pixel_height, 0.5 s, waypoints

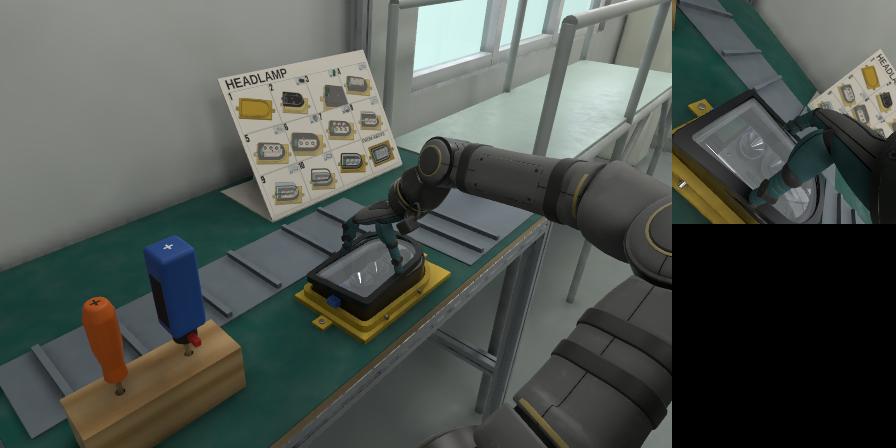R 59 445 648, 0 100 0, -78 0 63, 81, tips 13 -13 102, 18 89 104, 3 92 104. Base. Camera 507, 0 51 86, 100 -1 0

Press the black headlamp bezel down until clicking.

R369256062500500500500t500501500i500503499m500500500
